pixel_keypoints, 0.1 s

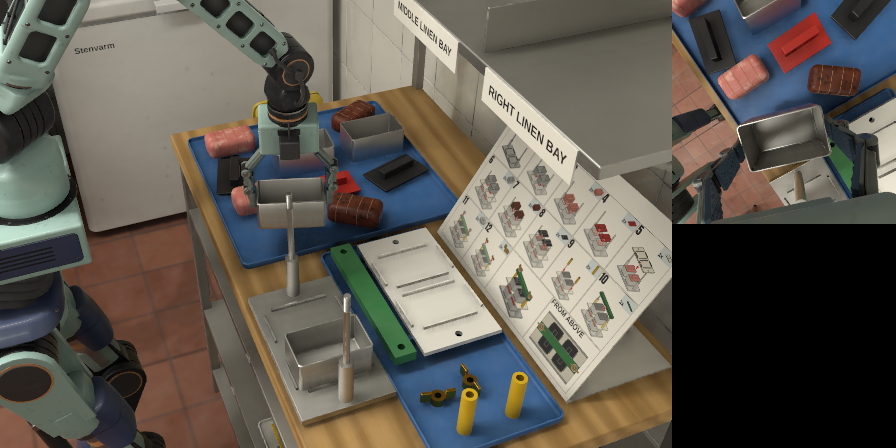R -78 -47 1406, -1 70 71, 100 -5 7, 117. Base. Camera 970, 0 -77 -64

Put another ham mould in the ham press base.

R483386472445471472520462476 B500500500
